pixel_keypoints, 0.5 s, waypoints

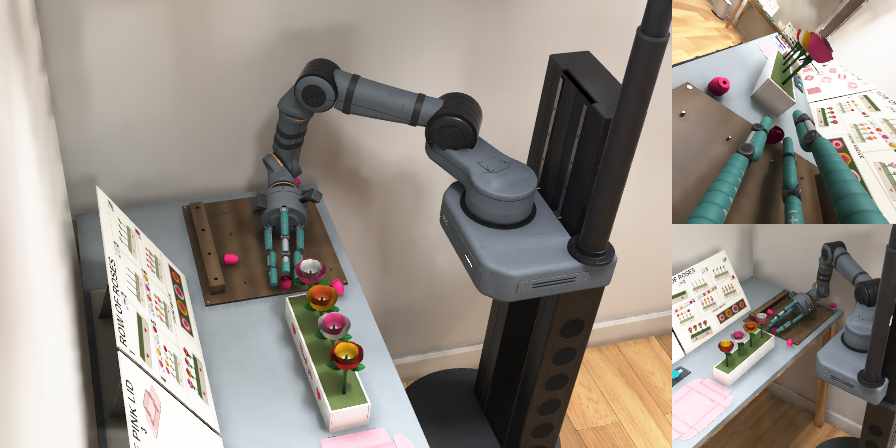R -103 104 1915, 6 79 -61, 5 -61 -79, 40. Base. Camera 1332, 5 -77 -63

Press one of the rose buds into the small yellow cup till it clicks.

R448490488449575494449556494 B500500500
